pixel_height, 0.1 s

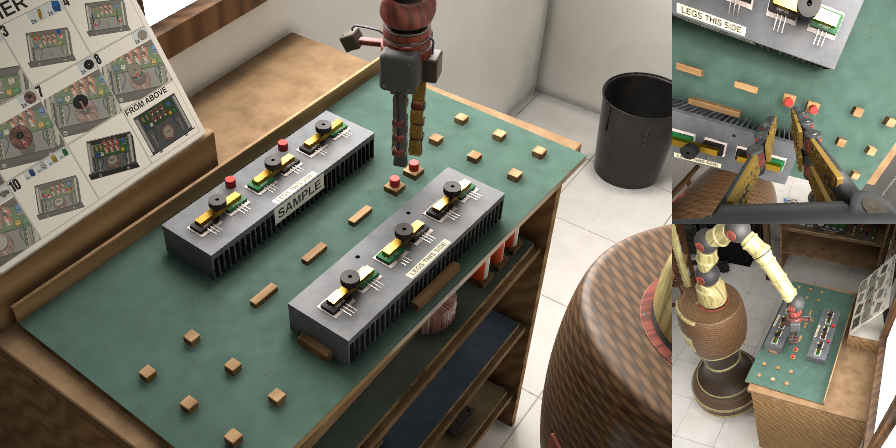R 86 786 1042, 1 100 -1, 34 1 94, 22. Base. Camera 890, -1 67 74, 100 2 0

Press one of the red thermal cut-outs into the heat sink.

R395158075501500501500
